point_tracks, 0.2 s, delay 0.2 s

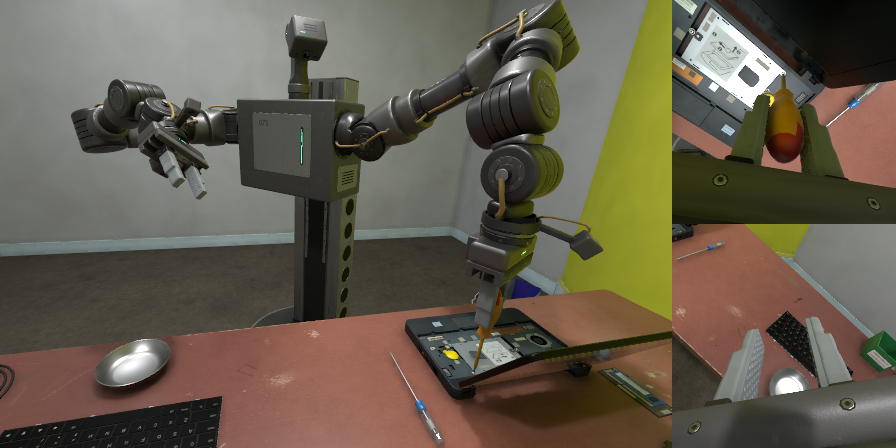R -249 -65 520, 52 68 -52, -40 -34 -85, 36. L 226 133 456, -4 95 32, -74 18 -64, 25. Camera 389, 5 -95 -32
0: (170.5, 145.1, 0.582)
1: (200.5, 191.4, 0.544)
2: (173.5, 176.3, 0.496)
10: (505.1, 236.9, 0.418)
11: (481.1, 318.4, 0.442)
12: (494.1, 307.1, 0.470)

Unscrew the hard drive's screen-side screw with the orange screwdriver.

0: (170.4, 145.4, 0.581)
1: (200.4, 191.8, 0.543)
2: (173.3, 176.7, 0.495)
10: (506.4, 239.3, 0.419)
11: (491.9, 318.6, 0.447)
12: (484.3, 310.5, 0.466)
